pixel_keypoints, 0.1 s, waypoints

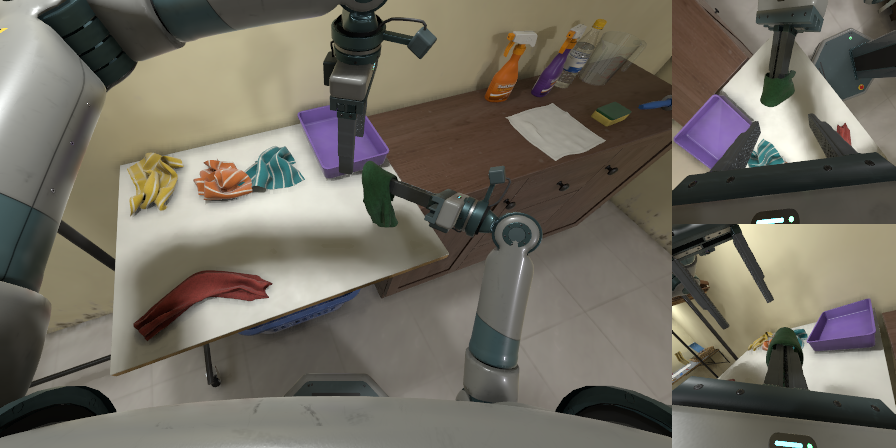R 95 -87 613, -82 -40 41, 51 -19 84, 4. L 29 -140 541, 0 56 83, -24 81 -54, 90. Base. Head 0 56. Camera 1446, 0 -56 -83

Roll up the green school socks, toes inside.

R600467498543437507546439500 L518299500509422500519361501 B500500499 E504499
